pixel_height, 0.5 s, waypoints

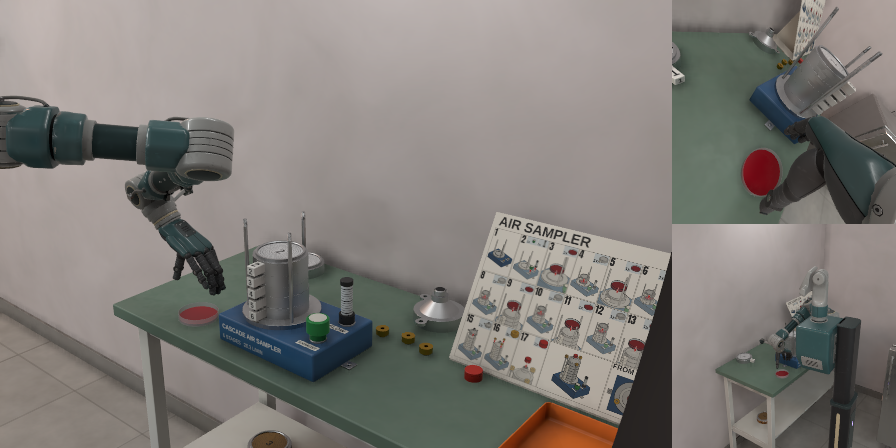R -298 686 1493, 0 100 0, 88 0 -48, 96, tips 15 -12 123, 21 105 125, 4 105 125, -13 106 122, -28 104 103. Base. Camera 772, 0 35 94, 100 1 0

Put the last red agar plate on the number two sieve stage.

R199303027500503500500t500500500i500500500m500500500r500500500l500500500 B500500500
